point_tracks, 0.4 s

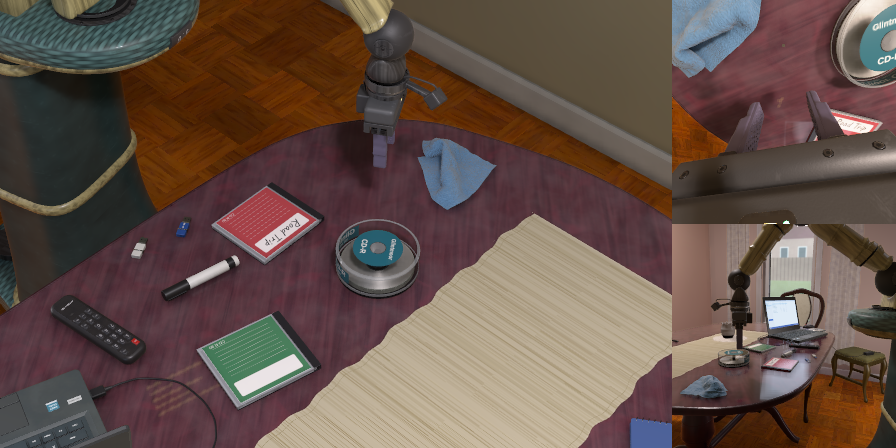R 79 -124 1833, 0 72 70, -25 68 -69, 52. Camera 1328, 0 -71 -71
0: (385.5, 88.6, 1.749)
1: (387.9, 133.5, 1.858)
2: (378.4, 161.3, 1.808)

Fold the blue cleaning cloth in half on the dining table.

0: (411.3, 73.0, 1.828)
1: (411.0, 118.3, 1.933)
2: (406.1, 141.0, 1.891)
